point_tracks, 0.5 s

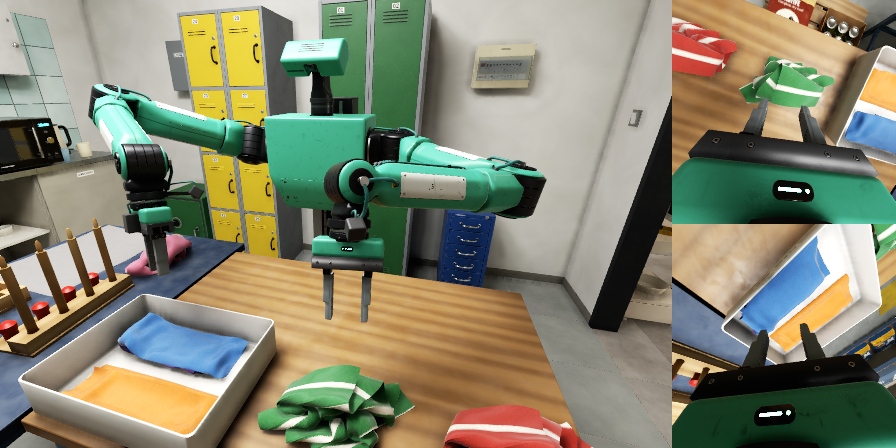R -359 87 643, 7 99 15, 70 6 -72, 46. L 17 143 515, -3 100 6, -99 -4 13, 46. Base. Camera 516, 0 -93 -38
0: (148.6, 206.9, 0.626)
1: (153.2, 263.3, 0.667)
2: (162.9, 268.4, 0.620)
10: (347.9, 237.5, 0.508)
11: (325.4, 309.5, 0.520)
12: (366.1, 312.5, 0.511)
base: (0.000, 0.000, 0.000)

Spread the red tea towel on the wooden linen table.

0: (169.9, 195.7, 0.657)
1: (182.7, 250.2, 0.700)
2: (184.7, 253.2, 0.642)
10: (407.6, 237.6, 0.510)
11: (385.7, 311.3, 0.514)
12: (427.6, 312.8, 0.508)
